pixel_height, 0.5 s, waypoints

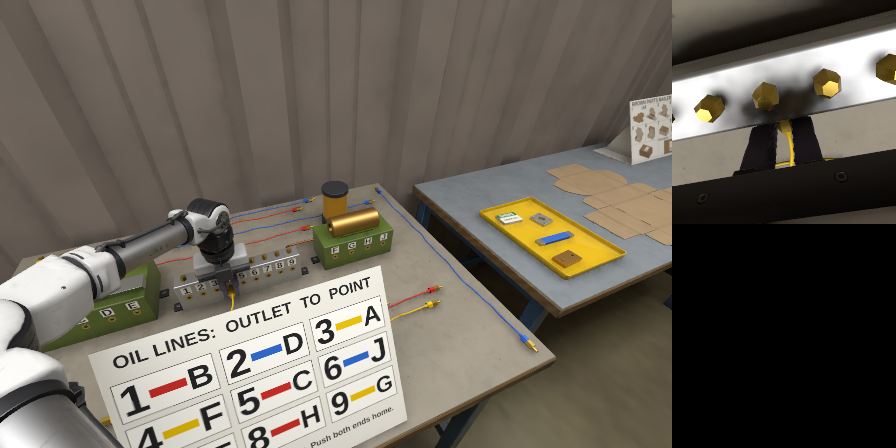R -256 579 491, -1 100 1, 93 0 38, 15. Base. Camera 631, 0 61 79, 100 0 0

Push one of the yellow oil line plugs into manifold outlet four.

R230287052502500501485 B500500500
